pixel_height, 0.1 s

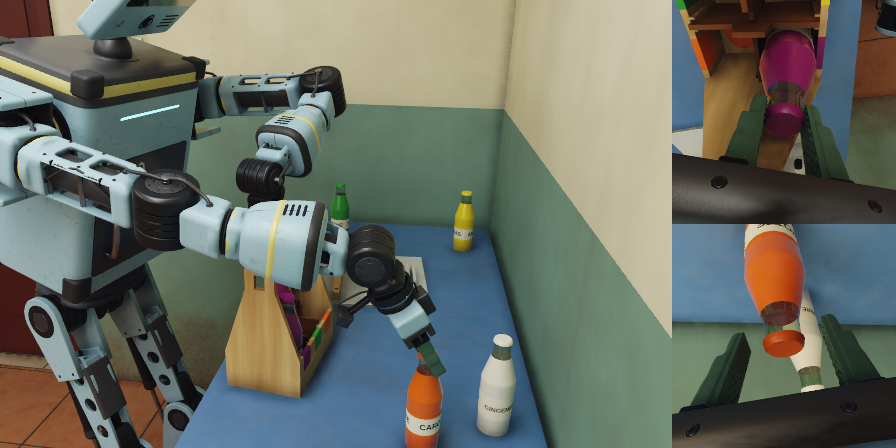R 152 523 801, 47 88 12, -24 -1 97, 60. L -115 516 1123, 12 97 21, -86 -1 51, 29. Base. Camera 697, 0 35 94, 100 -1 0

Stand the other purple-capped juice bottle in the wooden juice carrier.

R427355174500500500460 L277264180500500500531 B500500500
